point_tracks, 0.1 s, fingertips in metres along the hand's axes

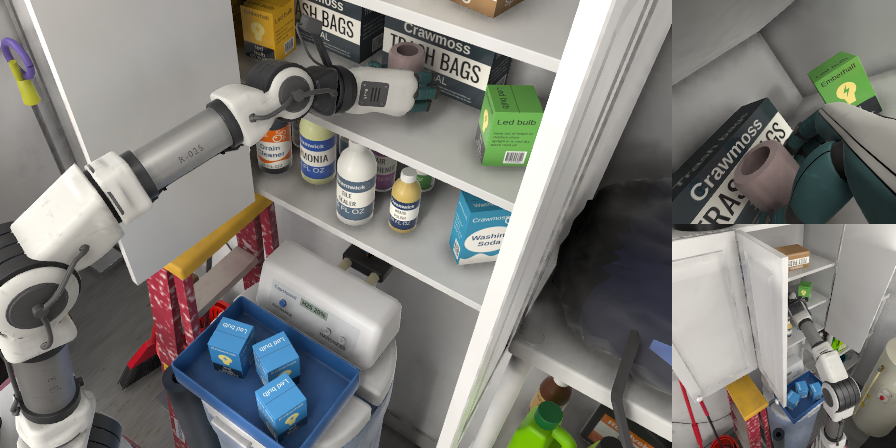R 106 -229 904, 34 -36 87, 93 28 -25, 49, tips 15 14 125, 21 77 125, 4 79 125, -13 75 122. Camera 1991, 1 -69 -73
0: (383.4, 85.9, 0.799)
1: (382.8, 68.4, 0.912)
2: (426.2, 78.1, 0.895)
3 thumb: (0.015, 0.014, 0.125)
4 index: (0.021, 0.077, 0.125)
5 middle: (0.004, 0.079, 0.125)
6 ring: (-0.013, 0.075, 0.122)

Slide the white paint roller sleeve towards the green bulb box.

0: (386.6, 98.9, 0.777)
1: (395.0, 80.9, 0.888)
2: (429.6, 90.0, 0.872)
3 thumb: (0.015, 0.025, 0.124)
4 index: (0.021, 0.071, 0.124)
5 middle: (0.004, 0.075, 0.124)
6 ring: (-0.013, 0.074, 0.122)
